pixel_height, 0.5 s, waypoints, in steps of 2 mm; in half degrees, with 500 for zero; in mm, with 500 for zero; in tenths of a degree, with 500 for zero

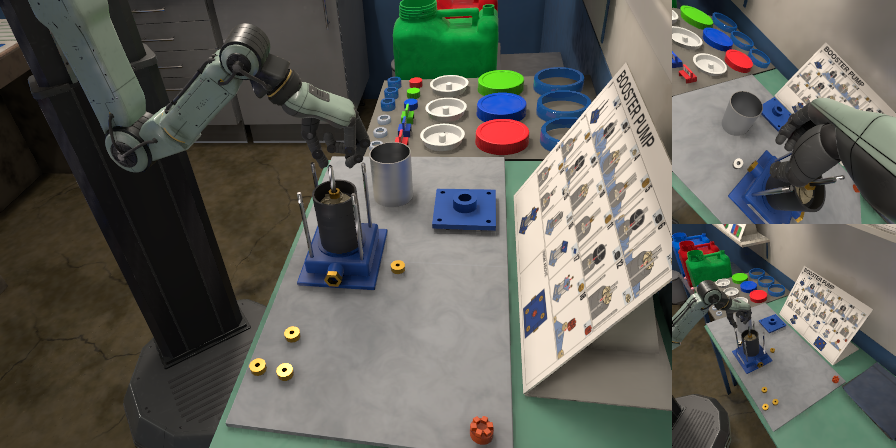R -70 554 916, -1 100 0, 100 1 2, 31, tips 19 31 149, 31 81 150, 9 80 150, -13 49 78. Base. Camera 1548, -8 61 79, 99 13 0

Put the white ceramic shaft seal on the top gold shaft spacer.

R344196437501505499500t500500500i500500500m500500500r500499502 B500500500
